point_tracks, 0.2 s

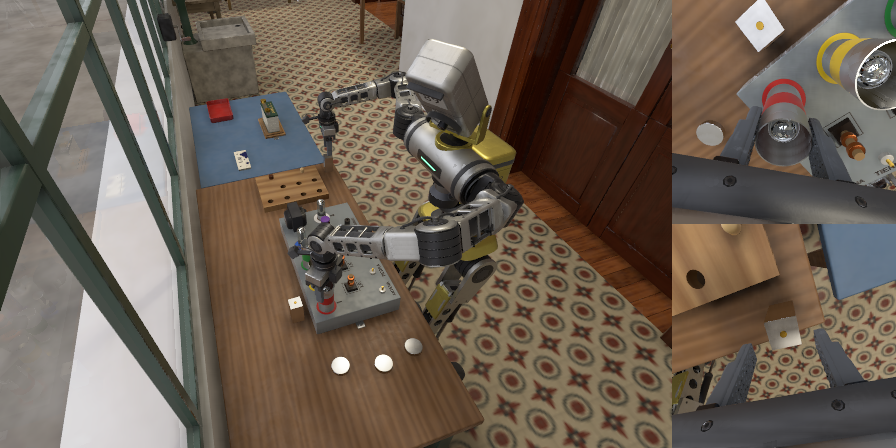R -34 -316 1667, 2 73 69, -20 -67 71, 59. L -29 185 1102, 1 72 69, 52 -59 62, 45. Base. Camera 1020, -2 -73 -69
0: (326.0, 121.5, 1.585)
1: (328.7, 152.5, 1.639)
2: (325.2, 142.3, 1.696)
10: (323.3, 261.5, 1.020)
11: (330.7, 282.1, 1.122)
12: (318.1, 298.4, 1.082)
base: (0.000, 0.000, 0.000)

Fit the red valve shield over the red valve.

0: (325.9, 121.4, 1.584)
1: (328.7, 152.5, 1.639)
2: (325.2, 142.3, 1.695)
10: (323.2, 261.6, 1.018)
11: (330.1, 283.4, 1.117)
12: (319.5, 297.3, 1.084)
